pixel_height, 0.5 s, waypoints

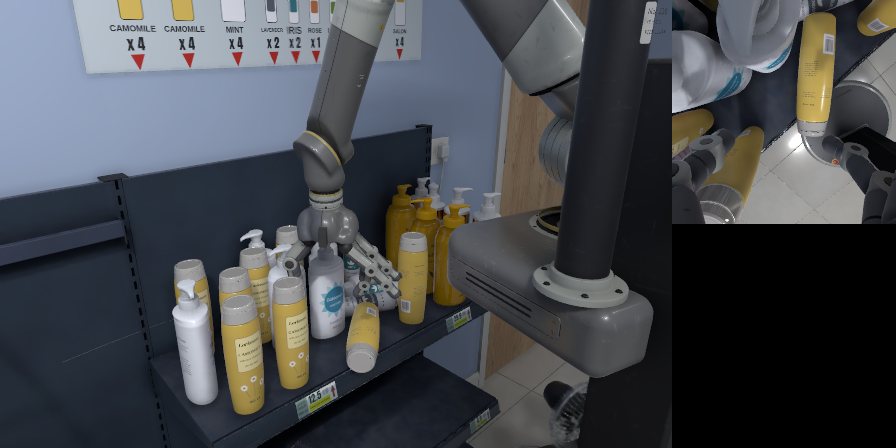R -22 424 834, 1 100 9, 99 0 -13, 95, tips 0 -66 176, 30 125 157, 0 53 178, -30 124 157. Base. Camera 601, -1 33 94, 100 3 0

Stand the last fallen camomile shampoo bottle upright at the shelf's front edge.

R337292164502503501476t500512500i500499501m500486499r500498502 B500500500
